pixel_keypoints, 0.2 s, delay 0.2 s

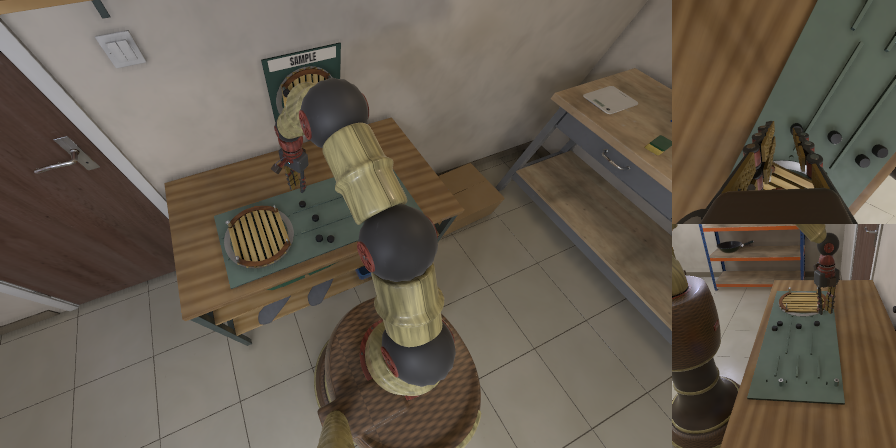R -146 -148 1062, -2 50 86, 80 52 -29, 29. Camera 938, 0 -51 -86

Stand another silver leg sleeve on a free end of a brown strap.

R484395526481423523490431524
